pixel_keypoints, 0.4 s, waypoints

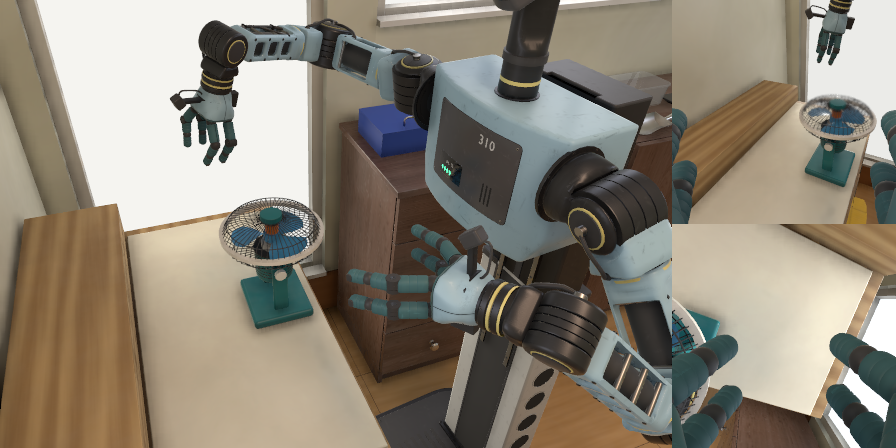R -266 -154 1133, -28 78 55, -67 -57 47, 54, tips 18 -35 131, 19 35 131, -19 36 131, -19 -36 131. L 70 52 707, -75 -27 60, 66 -40 64, 112, tips 19 66 131, 19 -66 131, -19 -66 131, -19 66 131. Base. Camera 883, 2 -81 -59

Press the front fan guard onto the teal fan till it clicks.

R377305503377397504358372501i500500500m500500500r500500500 L638609500
